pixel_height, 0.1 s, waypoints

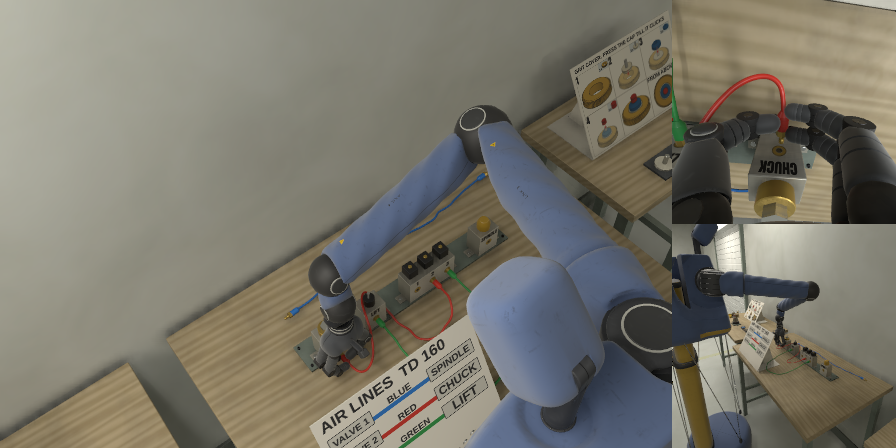R -119 1628 858, -2 100 2, -78 0 -62, 5, tips 0 -16 159, 15 10 162, -15 13 160. Base. Camera 1675, -7 78 62, 100 9 0

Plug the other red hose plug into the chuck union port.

R342357047500500500495t500509495i500489494m500493496 B500501500
